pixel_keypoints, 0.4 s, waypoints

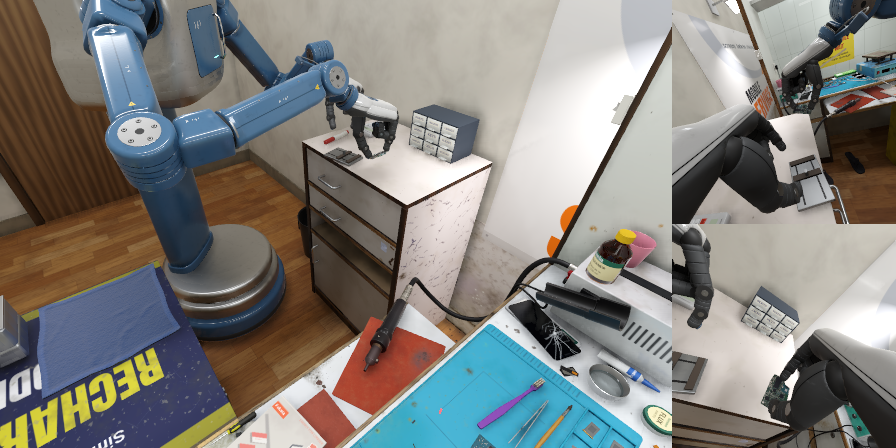R 125 -226 1024, 18 74 65, 90 -39 20, 24, tips 21 35 177, 21 96 178, 9 64 89, -14 61 80, -31 59 72. L 25 -350 1193, 0 97 24, -79 -15 60, 41, tips 22 -23 176, 21 -110 178, 9 -62 106, -14 -57 94, -30 -56 85. Camera 729, 0 -79 -61

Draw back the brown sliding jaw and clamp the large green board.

R543330537535385541542380544t501509498i501491498m500500500r500500500l501500501 L509318510495367511510373507t500501500i500500500m500500500r500500501l500500500
